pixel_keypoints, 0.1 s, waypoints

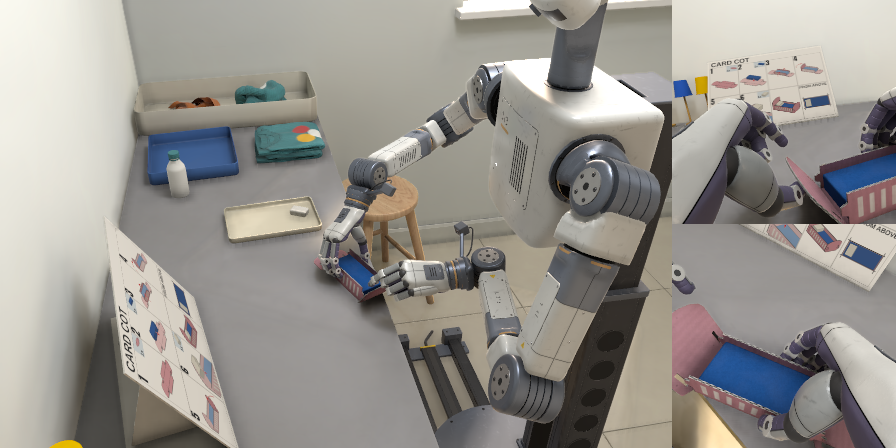R 34 101 1465, 20 95 24, -83 29 -47, 59, tips 15 9 125, 21 82 125, 4 83 125, -13 83 121, -27 90 109. L 100 131 1347, -73 40 56, 67 26 70, 27, tips 15 -17 124, 15 -76 126, 6 -43 74, -10 -40 66, -21 -39 59. Base. Camera 917, -2 -84 -55

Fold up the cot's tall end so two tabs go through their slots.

R503492501524559499502573503t500509500i500493499m500496500r500498500l500499501 L591560501553594502538587499t500500500i500501500m500500500r500500500l500500500 B500500500
